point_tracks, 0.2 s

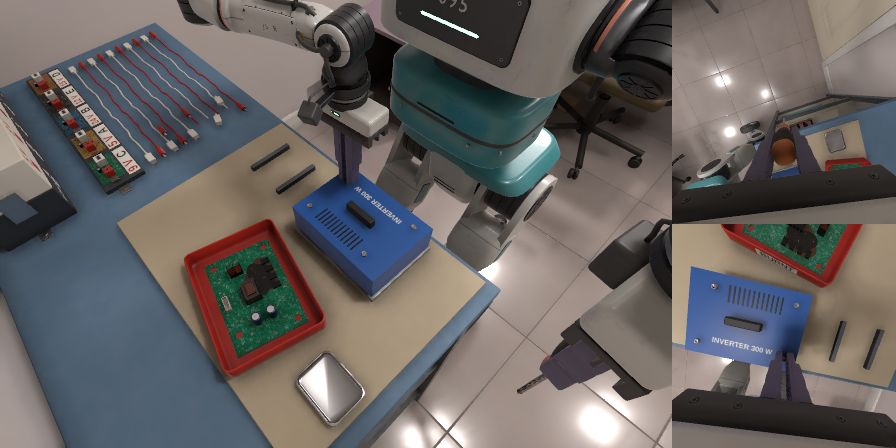R 24 -92 699, 5 57 82, -72 -55 43, 8. L 213 123 343, 5 57 82, -85 46 -26, 29. Base. Camera 614, -5 -57 -82
0: (346.2, 121.0, 0.601)
1: (353.6, 176.7, 0.693)
2: (342.4, 169.3, 0.705)
10: (658.8, 308.6, 0.244)
11: (553.6, 375.0, 0.336)
12: (590.8, 344.8, 0.349)
base: (0.000, 0.000, 0.000)

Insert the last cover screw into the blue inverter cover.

0: (346.6, 120.8, 0.603)
1: (350.5, 176.0, 0.696)
2: (346.6, 168.5, 0.707)
10: (659.6, 307.6, 0.243)
11: (565.2, 365.4, 0.339)
12: (580.5, 353.0, 0.345)
